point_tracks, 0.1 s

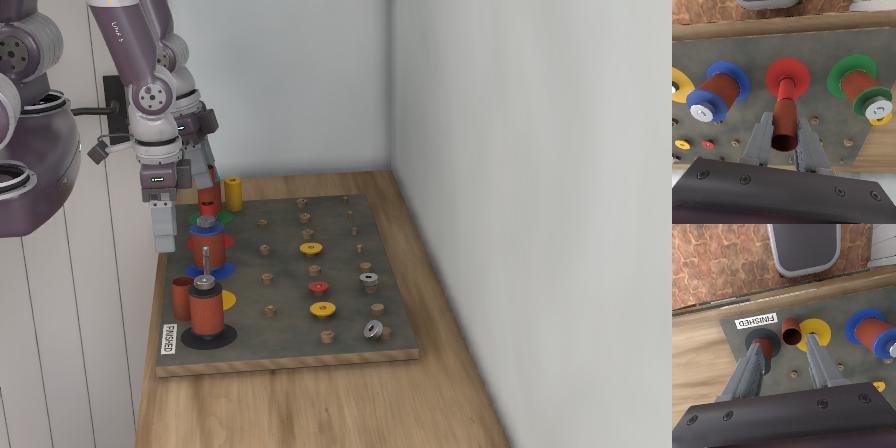R -253 17 1594, 2 92 39, -10 -39 92, 52. L -226 -81 1865, 26 90 34, 14 -39 91, 29. Base. Camera 798, -2 -92 -39
0: (157.7, 158.7, 1.546)
1: (163.7, 244.4, 1.561)
2: (166.1, 225.2, 1.626)
10: (184.0, 111.9, 1.824)
11: (208.9, 171.5, 1.887)
12: (201.8, 181.3, 1.843)
base: (0.000, 0.000, 0.000)

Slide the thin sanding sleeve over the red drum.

0: (157.9, 158.7, 1.547)
1: (163.8, 244.5, 1.561)
2: (166.2, 225.3, 1.627)
10: (184.3, 116.4, 1.826)
11: (209.0, 176.2, 1.888)
12: (202.5, 185.2, 1.847)
